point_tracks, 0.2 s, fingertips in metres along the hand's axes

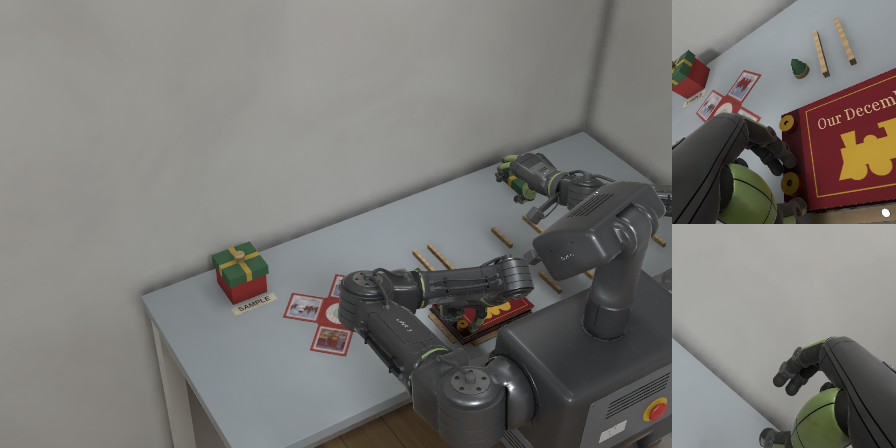R 369 -78 2046, -21 29 93, -52 -84 14, 40, tips 14 19 125, 24 75 125, 6 75 126, -10 40 66, -21 40 59. L 257 197 1952, 1 77 64, 74 43 -52, 30, tips 15 -25 124, 23 -69 126, 6 -70 125, -10 -40 66, -22 -39 60. Base. Camera 2250, 0 -77 -64
0: (532.9, 166.6, 1.934)
1: (517.8, 198.2, 2.042)
2: (502.2, 174.3, 2.050)
3 thumb: (0.014, 0.019, 0.125)
4 index: (0.024, 0.075, 0.125)
5 middle: (0.006, 0.075, 0.126)
6 ring: (-0.010, 0.040, 0.066)
7 little: (-0.021, 0.040, 0.059)
10: (467.1, 277.4, 1.875)
11: (472.5, 326.8, 1.939)
12: (452.5, 315.0, 1.965)
13 thumb: (0.015, -0.025, 0.124)
14 index: (0.023, -0.069, 0.126)
15 middle: (0.006, -0.070, 0.125)
16 ring: (-0.010, -0.040, 0.066)
17 little: (-0.022, -0.039, 0.060)
base: (0.000, 0.000, 0.000)

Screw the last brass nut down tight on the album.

0: (532.9, 166.6, 1.934)
1: (517.8, 198.1, 2.042)
2: (502.3, 174.3, 2.051)
3 thumb: (0.015, 0.019, 0.125)
4 index: (0.024, 0.074, 0.126)
5 middle: (0.007, 0.074, 0.125)
6 ring: (-0.010, 0.040, 0.065)
10: (467.1, 277.9, 1.876)
11: (472.6, 327.4, 1.941)
12: (452.4, 315.4, 1.967)
13 thumb: (0.015, -0.024, 0.124)
14 index: (0.023, -0.070, 0.126)
17 little: (-0.021, -0.039, 0.059)
